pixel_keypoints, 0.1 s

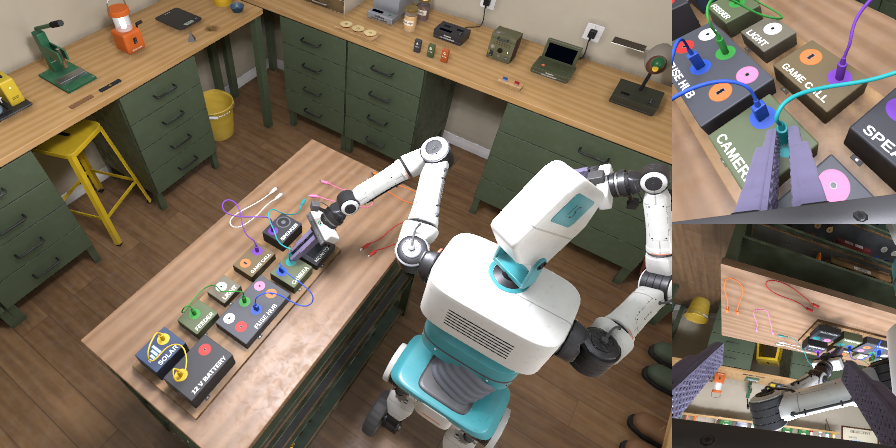R 581 -77 1294, -73 13 67, -41 70 -58, 128. L -137 101 1515, -67 65 36, -38 -72 58, 11. Base. Camera 1325, 1 -63 -77

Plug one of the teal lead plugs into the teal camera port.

R753446500 L481512504457544502459550506
